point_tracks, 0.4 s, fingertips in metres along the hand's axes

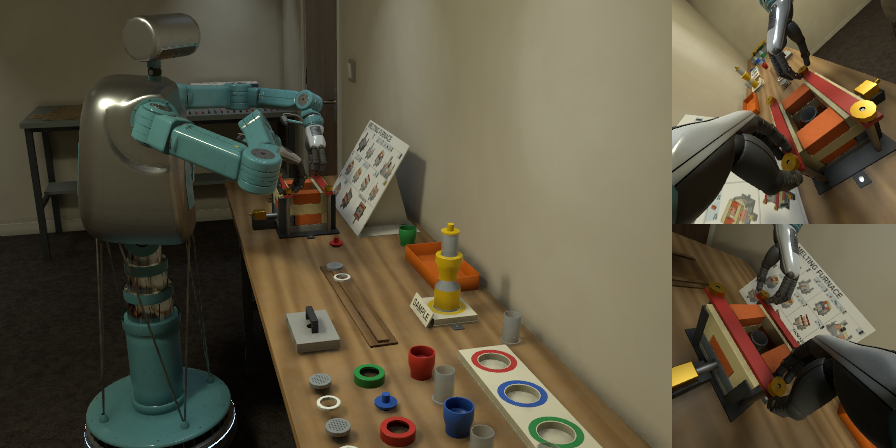R -138 -102 2002, 0 94 33, 83 -19 52, 30, tips 12 23 124, 22 69 125, 4 68 125. L -65 -172 2205, 1 95 32, -32 -30 90, 30, tips 16 -24 124, 21 -70 126, 3 -68 124. Base. Camera 699, -1 -95 -32
0: (285.7, 146.3, 1.963)
1: (279.2, 188.8, 1.989)
2: (294.4, 186.0, 2.015)
3 thumb: (0.012, 0.023, 0.124)
4 index: (0.022, 0.069, 0.125)
5 middle: (0.004, 0.068, 0.125)
10: (313.6, 130.9, 2.167)
11: (312.0, 166.7, 2.228)
12: (316.6, 170.4, 2.183)
13 thumb: (0.016, -0.024, 0.124)
14 index: (0.021, -0.070, 0.126)
15 middle: (0.003, -0.068, 0.124)
base: (0.000, 0.000, 0.000)

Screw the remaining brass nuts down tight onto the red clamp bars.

0: (285.7, 146.4, 1.963)
1: (280.2, 189.3, 1.985)
2: (293.2, 185.7, 2.020)
3 thumb: (0.015, 0.023, 0.124)
4 index: (0.021, 0.070, 0.125)
5 middle: (0.004, 0.069, 0.125)
10: (313.8, 130.9, 2.167)
11: (310.4, 166.8, 2.227)
12: (318.7, 170.2, 2.185)
13 thumb: (0.016, -0.023, 0.124)
15 middle: (0.004, -0.070, 0.125)
